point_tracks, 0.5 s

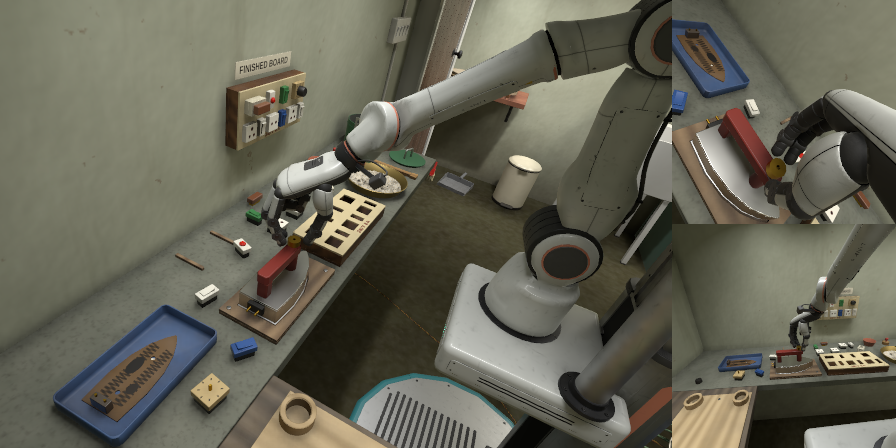R -85 25 834, -18 81 56, -98 -13 -12, 32, tips 21 40 176, 34 94 178, 9 93 178, -14 57 94, -31 55 85. Camera 642, 17 -81 -56
0: (301.9, 185.9, 0.766)
1: (306.9, 236.5, 0.837)
2: (282.1, 233.4, 0.831)
3: (0.021, 0.040, 0.176)
4: (0.034, 0.094, 0.178)
5: (0.009, 0.093, 0.178)
6: (-0.014, 0.057, 0.094)
7: (-0.031, 0.055, 0.085)

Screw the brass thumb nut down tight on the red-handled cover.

0: (301.8, 187.3, 0.766)
1: (304.1, 237.6, 0.835)
2: (284.9, 235.1, 0.831)
3: (0.021, 0.046, 0.176)
4: (0.034, 0.087, 0.178)
5: (0.009, 0.086, 0.178)
7: (-0.030, 0.055, 0.085)
